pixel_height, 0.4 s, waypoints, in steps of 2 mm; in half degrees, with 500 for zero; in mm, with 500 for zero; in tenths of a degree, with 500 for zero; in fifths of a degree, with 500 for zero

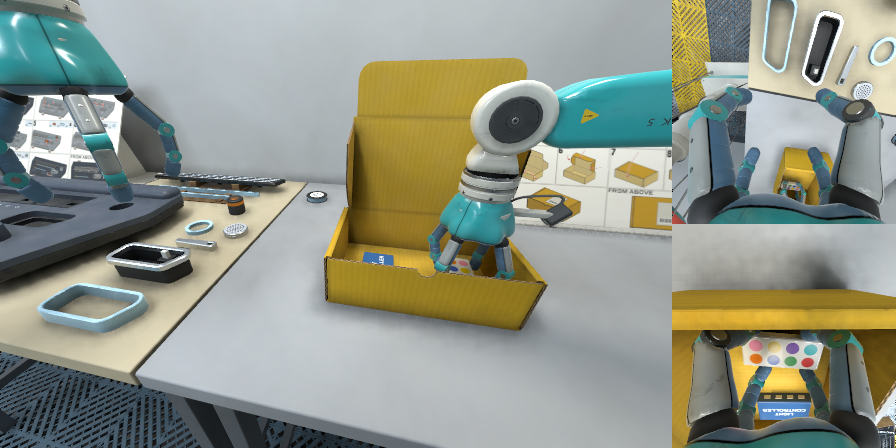R 185 234 271, 1 100 -1, -83 0 -55, 63, tips 0 -41 123, 33 0 123, 0 36 123, -30 0 122. L -233 74 238, 1 100 1, -71 0 70, 91, tips 0 52 123, 52 0 123, 0 -52 123, -52 0 123. Base. Head 0 29. Camera 1083, 0 48 88, 100 0 0

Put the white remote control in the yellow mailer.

R456279419500500500485t500504500i483502495m502486497r510502497 L112176505500500500499t500500500i500500500r500500500 B500500500 E499500
